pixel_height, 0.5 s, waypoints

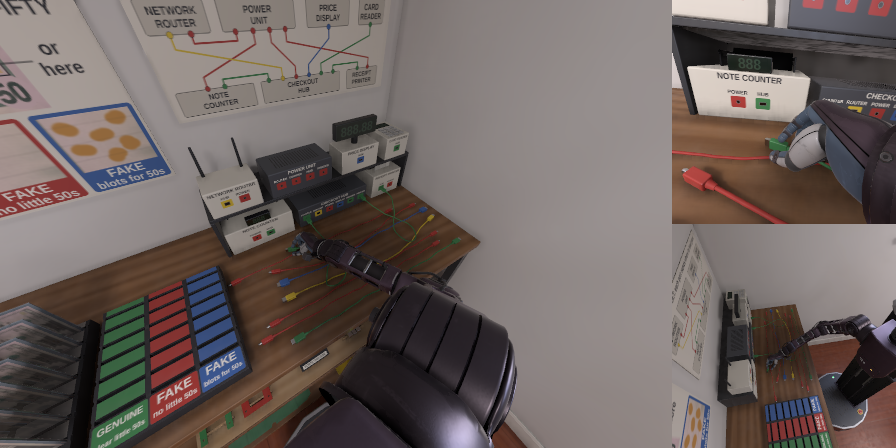R -143 600 478, -68 74 5, -23 -28 93, 6, tips 12 26 104, 13 53 105, 5 36 62, -8 34 56, -18 33 50. Base. Head -52 45. Camera 623, 0 71 71, 100 0 0

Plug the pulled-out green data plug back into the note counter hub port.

R293244020500500500499t501500499i500500500m500500500r500500500l500500500 B500500500 E501500
